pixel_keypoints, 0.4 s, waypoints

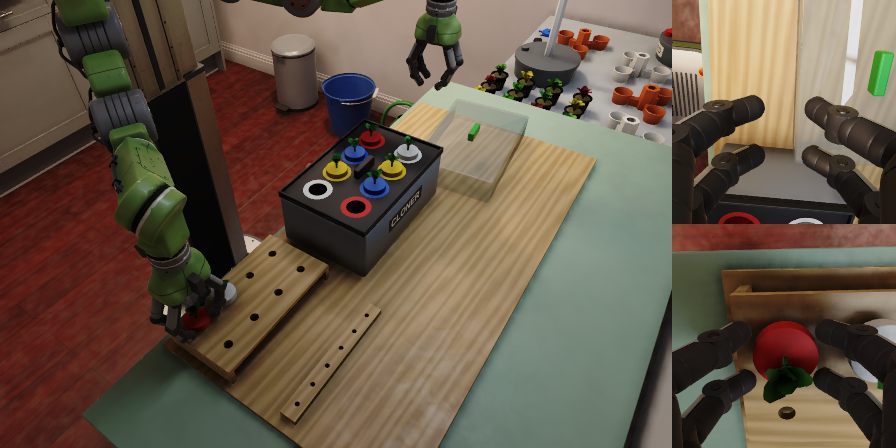R -238 156 848, 3 70 71, 58 -59 56, 40, tips 19 -28 146, 18 28 146, -18 28 146, -18 -28 146. L 217 -327 1128, 3 70 71, 86 34 -38, 25, tips 19 20 146, 18 -20 146, -18 -21 146, -18 21 146. Base. Camera 774, -3 -71 -71

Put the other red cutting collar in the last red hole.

R341569502347654503371620499t500501500i500499500m500500500r500501500 L601204500604285500586278500t500500500i500500500m500500500r500500500 B500500500
